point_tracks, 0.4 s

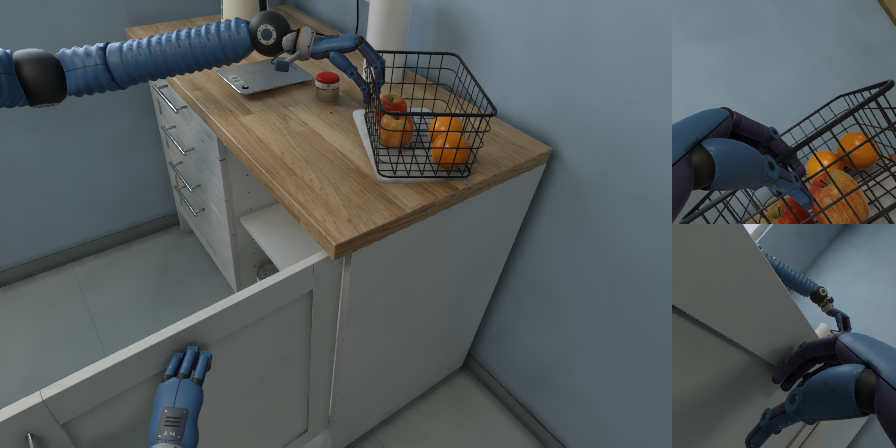R -235 262 737, -9 10 99, 10 -99 10, 55, tips 15 6 144, 22 75 141, 6 76 142, -10 77 138. L 75 -274 961, 61 70 37, -79 50 35, 10, tips 14 -23 144, 23 -49 141, 6 -47 141, -11 -47 138. Camera 940, 5 -75 -66
0: (165.5, 411.7, 0.618)
1: (183.0, 412.9, 0.733)
2: (189.5, 364.2, 0.741)
3: (0.015, 0.006, 0.144)
4: (0.022, 0.075, 0.141)
5: (0.006, 0.076, 0.142)
6: (-0.010, 0.077, 0.138)
10: (335.7, 41.2, 0.917)
11: (365.4, 94.6, 0.966)
12: (377.2, 85.8, 0.956)
13: (0.014, -0.023, 0.144)
14: (0.023, -0.049, 0.141)
15: (0.006, -0.047, 0.141)
16: (-0.011, -0.047, 0.138)

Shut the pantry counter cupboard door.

0: (147.0, 374.5, 0.660)
1: (167.3, 380.1, 0.776)
2: (175.3, 334.1, 0.782)
3: (0.014, 0.006, 0.143)
4: (0.023, 0.077, 0.142)
6: (-0.010, 0.078, 0.138)
10: (335.1, 32.5, 0.906)
11: (358.4, 92.0, 0.962)
12: (384.6, 72.3, 0.938)
13: (0.015, -0.007, 0.144)
14: (0.023, -0.070, 0.142)
15: (0.006, -0.070, 0.142)
16: (-0.011, -0.067, 0.137)
